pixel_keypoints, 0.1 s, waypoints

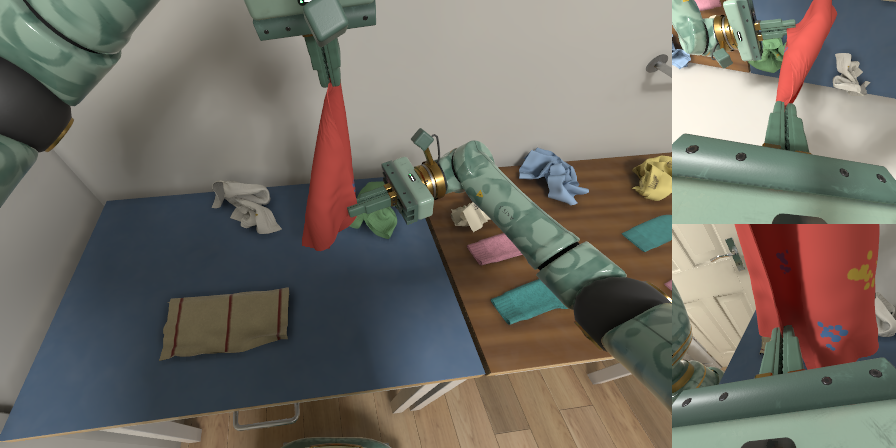R 30 -28 530, -94 33 -1, -27 -75 60, 2. L -8 -179 364, 14 30 94, -99 5 13, 2. Base. Head 0 52. Camera 1382, 0 -62 -79

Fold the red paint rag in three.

R598427465535477493530461499 L465136526478292514500283518 B500500501 E500504
